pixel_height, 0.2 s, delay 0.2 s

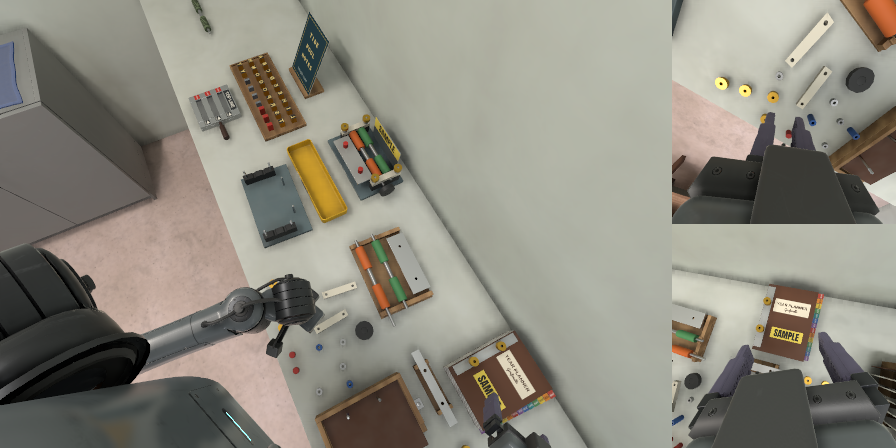R 337 700 -127, 38 82 43, 75 0 -66, 94. L -75 782 80, 0 100 1, 78 1 -63, 26. Base. Head 42 69. Camera 902, 0 93 36, 100 0 0

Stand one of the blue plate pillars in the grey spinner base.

R515422202 L316345090499483500500 B500500500
